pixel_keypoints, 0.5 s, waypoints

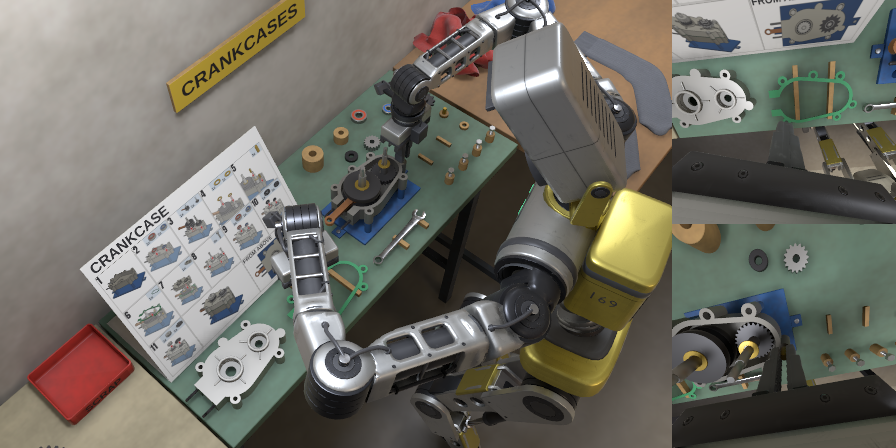R 144 -152 1521, 0 56 83, 65 -63 42, 8. L -53 116 1310, 1 56 83, 86 -42 28, 0. Base. Camera 1282, 0 -56 -83

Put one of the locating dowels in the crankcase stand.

R569341503562401504568393502 B500500500
